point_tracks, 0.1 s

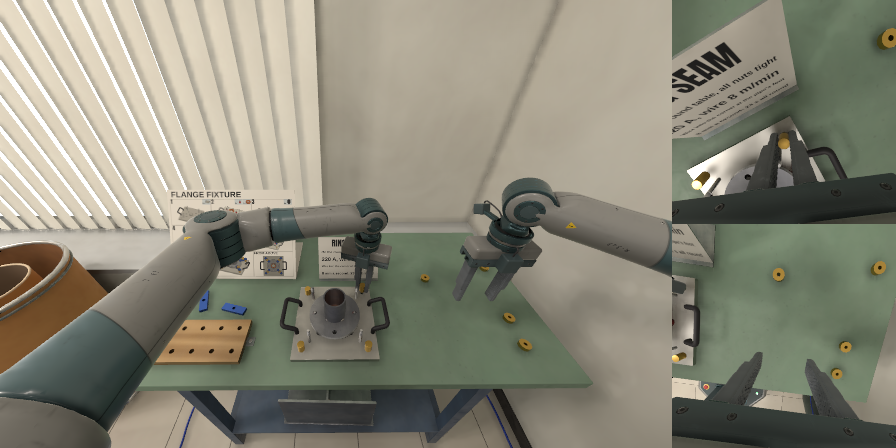R 337 171 547, 0 81 58, 100 0 0, 70. L 82 191 690, 0 81 58, 94 20 -28, 17. Base. Head 0 35. Camera 752, 0 -81 -58
0: (493.6, 257.6, 0.477)
1: (454.8, 293.0, 0.547)
2: (491.6, 293.1, 0.547)
10: (364.5, 256.8, 0.620)
11: (367.4, 286.7, 0.685)
12: (355.8, 283.5, 0.695)
base: (0.000, 0.000, 0.000)
head: (0.000, 0.619)

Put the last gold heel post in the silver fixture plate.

0: (493.6, 257.6, 0.476)
1: (454.8, 293.1, 0.547)
2: (491.7, 293.1, 0.547)
10: (364.1, 257.6, 0.620)
11: (364.4, 286.7, 0.687)
12: (358.0, 284.9, 0.693)
